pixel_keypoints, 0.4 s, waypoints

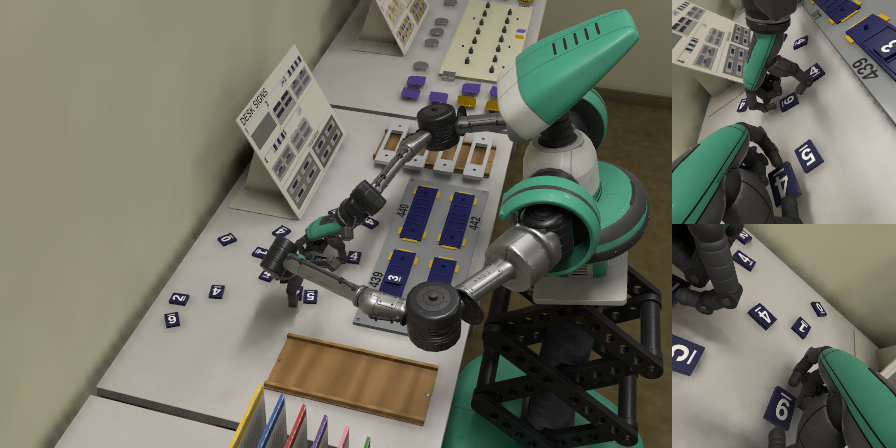R -33 88 1895, 1 78 62, -96 -17 23, 30, tips 16 15 107, 16 78 107, 6 43 74, -10 40 66, -21 39 59. L -86 152 1754, 0 79 62, -8 62 -78, 20, tips 17 -22 107, 18 -70 107, 6 -45 63, -10 -42 56, -22 -42 51. Base. Camera 2023, 0 -79 -62

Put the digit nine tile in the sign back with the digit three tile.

R484498502496561502473556502t501500500m500500500r500500500l500500500 L458540500458609503461598497t500492497i501508498m500500500r500499500l501500501 B500500500
